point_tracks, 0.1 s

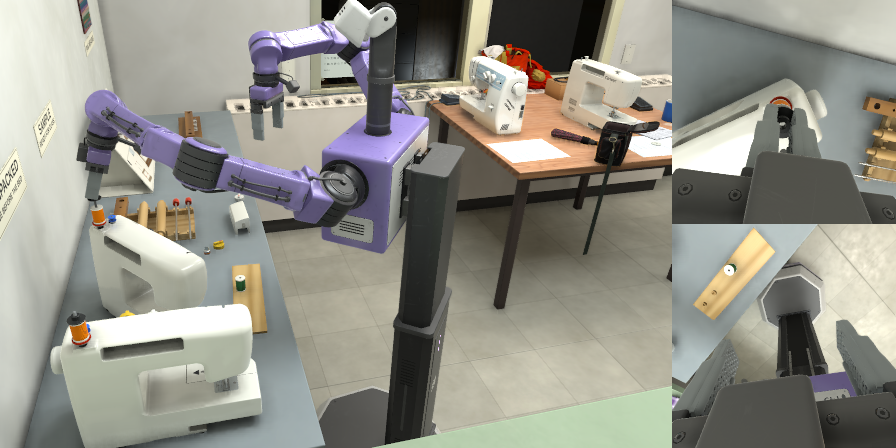R -181 -256 1516, -2 87 49, 40 -45 80, 94. L -588 -78 1358, -33 87 38, -30 -48 83, 14. Base. Camera 973, 2 -87 -49
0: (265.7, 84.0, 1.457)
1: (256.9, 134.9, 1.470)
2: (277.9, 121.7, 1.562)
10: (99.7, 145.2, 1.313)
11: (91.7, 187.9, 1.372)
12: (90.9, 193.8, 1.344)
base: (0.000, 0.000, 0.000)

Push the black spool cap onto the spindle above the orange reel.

10: (100.2, 148.1, 1.316)
11: (92.1, 191.1, 1.373)
12: (91.5, 196.0, 1.350)
